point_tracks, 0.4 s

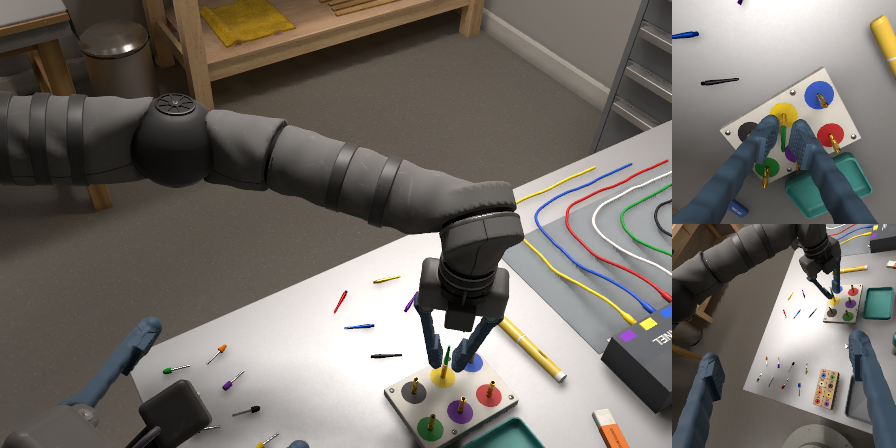R -87 126 471, 29 -14 95, 79 60 -15, 124. L 147 173 863, -1 71 71, 98 14 -13, 12. Camera 798, 0 -71 -71
0: (110.1, 485.6, 0.358)
1: (138.4, 336.4, 0.482)
2: (290.9, 465.1, 0.460)
10: (459.6, 297.4, 0.778)
11: (459.1, 356.8, 0.861)
12: (434.6, 352.7, 0.865)

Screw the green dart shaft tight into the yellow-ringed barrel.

10: (459.7, 297.4, 0.778)
11: (453.5, 346.9, 0.871)
12: (439.9, 362.7, 0.854)
